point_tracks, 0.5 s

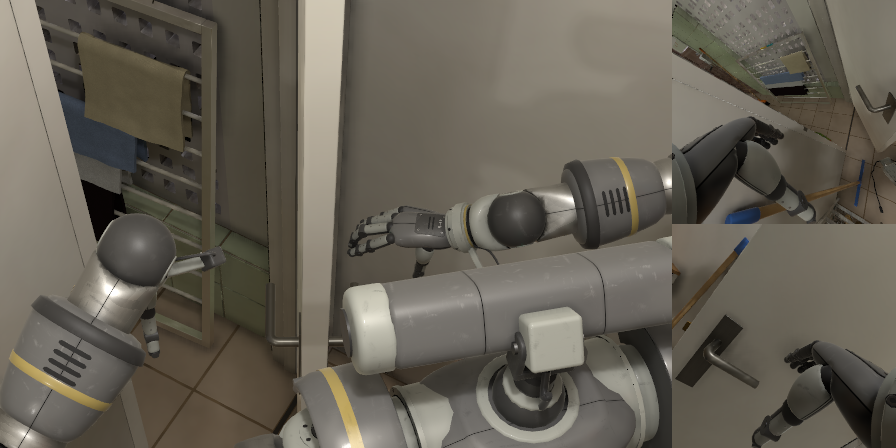R 69 52 1489, -42 48 77, -89 -37 -25, 81, tips 12 -11 103, 18 89 104, 3 90 105, -11 90 102, -23 87 86. L -221 108 1203, 2 78 62, 48 54 -69, 81, tips 13 10 103, 18 -89 104, 3 -89 105, -11 -90 102, -24 -88 86. Camera 2329, 3 -59 -80
0: (427.5, 218.5, 1.397)
1: (417.1, 274.0, 1.502)
2: (352.8, 247.3, 1.477)
3: (0.012, -0.011, 0.103)
4: (0.018, 0.089, 0.104)
5: (0.003, 0.090, 0.105)
6: (-0.011, 0.090, 0.102)
7: (-0.023, 0.087, 0.086)
10: (121.4, 236.4, 1.129)
11: (152.7, 348.0, 1.169)
12: (120.9, 293.4, 1.238)
13: (0.013, 0.010, 0.103)
14: (0.018, -0.089, 0.104)
15: (0.003, -0.089, 0.105)
16: (-0.011, -0.090, 0.102)
17: (-0.024, -0.088, 0.086)

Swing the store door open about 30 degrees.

0: (461.8, 180.0, 1.421)
1: (446.8, 236.2, 1.527)
2: (387.0, 200.9, 1.507)
3: (0.013, -0.011, 0.103)
6: (-0.010, 0.090, 0.102)
7: (-0.024, 0.088, 0.086)
10: (121.7, 236.3, 1.128)
11: (153.0, 347.9, 1.169)
12: (121.1, 293.3, 1.238)
